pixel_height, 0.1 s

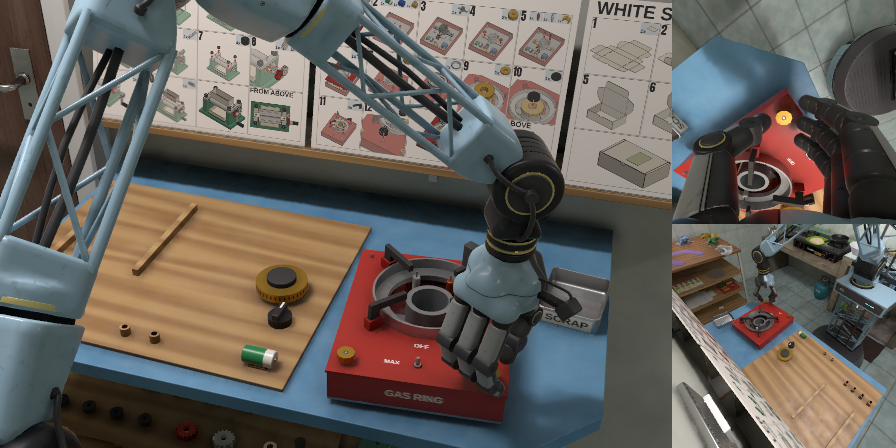R 207 757 839, -1 100 0, -76 -1 -65, 33, tips 0 -29 176, 30 27 178, 0 27 178, -30 27 178. Camera 857, 0 55 84, 100 0 0

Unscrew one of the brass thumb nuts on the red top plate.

R491366087500500500501t500500500i500500500m500501500r500500500
